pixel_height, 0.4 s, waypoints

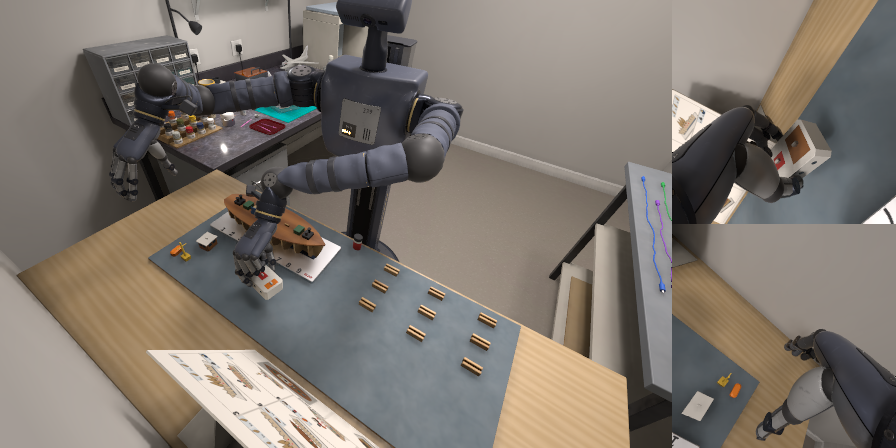R -406 437 595, 0 100 0, -46 0 -89, 96, tips 15 -12 123, 21 106 124, 4 106 125, -13 107 122, -28 104 102. L -148 588 452, 22 94 -26, 69 4 72, 31, tips 15 -14 124, 15 -76 125, 6 -44 67, -10 -40 60, -21 -39 54. Base. Camera 671, 4 67 74, 100 -6 0

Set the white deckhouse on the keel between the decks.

R152181234500500500500t500500500 L262245133501584500485t500484498i502515497m500500496r500499498l500499498 B500500500
